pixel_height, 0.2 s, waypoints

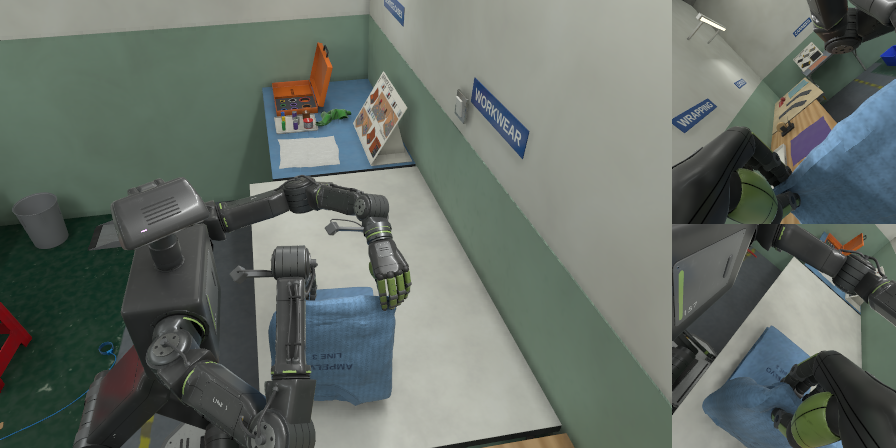R -114 825 756, 3 99 -14, -9 15 99, 6, tips 16 42 122, 22 64 125, 4 62 125, -13 59 121, -28 60 109. L 92 828 780, 12 92 -38, -15 40 91, 3, tips 15 -33 124, 21 -50 126, 4 -51 127, -12 -48 122, -28 -49 109. Base. Camera 1173, -1 61 79, 100 2 0

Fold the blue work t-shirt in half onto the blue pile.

R292307334498500499494t504529485i498482493m501490496r501496498l500500500 L383298332499500501497t505462482i498522489m501514492r500501500 B500500500
